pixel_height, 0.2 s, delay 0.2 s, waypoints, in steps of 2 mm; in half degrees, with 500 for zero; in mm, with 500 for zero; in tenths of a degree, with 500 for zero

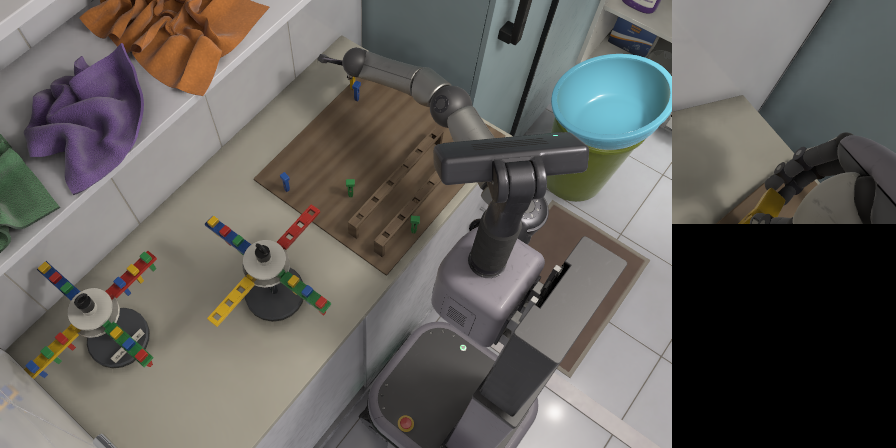R -10 1424 1230, -24 97 11, 42 0 91, 17, tips 13 24 104, 20 55 105, 5 54 106, -8 34 53. Base. Camera 2282, -3 88 47, 100 4 0

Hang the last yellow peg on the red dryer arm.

R341078452500480500485t501513495i499494498m500492497r500500498 B500500500
